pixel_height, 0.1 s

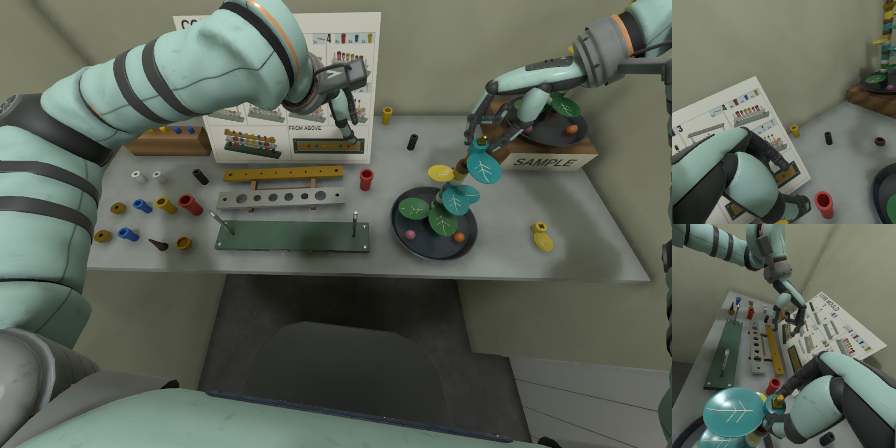R 207 243 259, -20 94 -28, -82 0 57, 10, tips 12 23 104, 13 53 105, 5 38 53. L 21 262 317, 42 91 -4, -11 0 -99, 21, tips 13 -16 105, 13 -63 105, 5 -36 62. Base. Camera 466, -2 89 46, 100 3 0

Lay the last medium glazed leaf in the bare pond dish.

R473152201500500500490t501511497i502489497m500500501 L352127204500500500501t500500500i500501500m500500500 B500500500
